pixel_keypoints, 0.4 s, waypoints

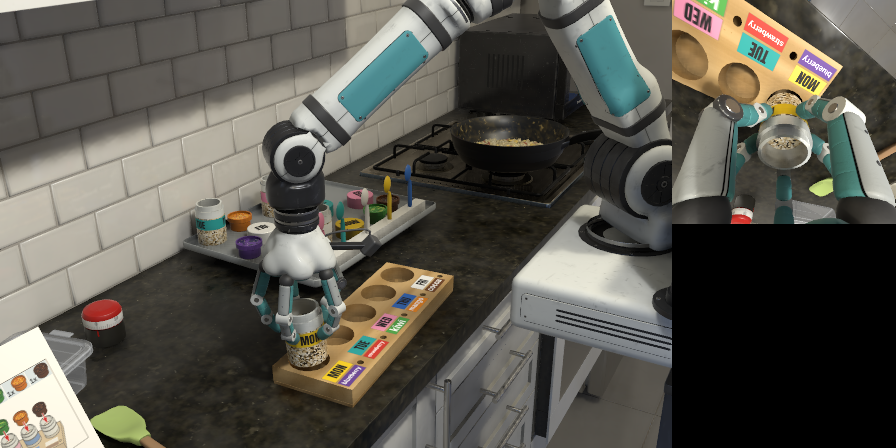R -48 138 1035, 3 91 40, -81 25 -52, 52, tips 0 -35 146, 34 -11 147, 20 28 147, -19 26 146, -31 -11 146. Base. Camera 616, -4 -92 -38

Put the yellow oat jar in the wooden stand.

R463536502483640498450660506t500515494i481508493m488482491r511483492l519506492 B500500500
